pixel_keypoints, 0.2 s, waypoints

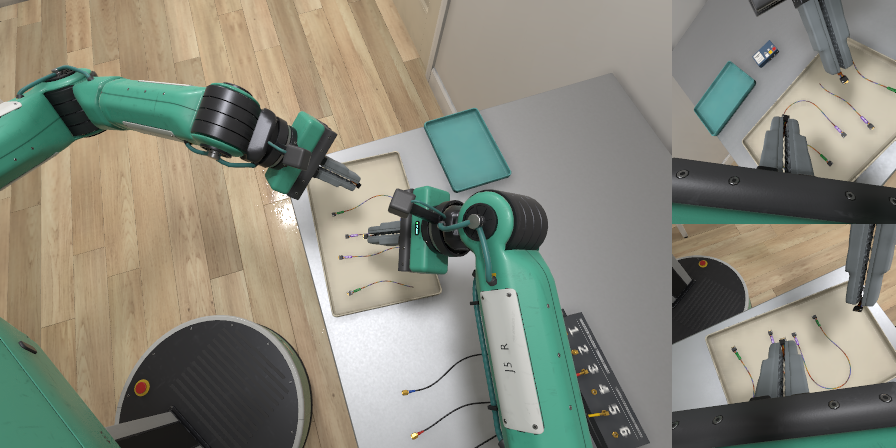R 64 18 581, -56 8 82, 8 -99 15, 4. L 21 -69 592, 76 29 58, -52 80 29, 4. Camera 685, -6 -35 -93

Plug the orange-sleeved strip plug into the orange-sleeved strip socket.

R598507465541510484543491480 L449391500509442500515427502
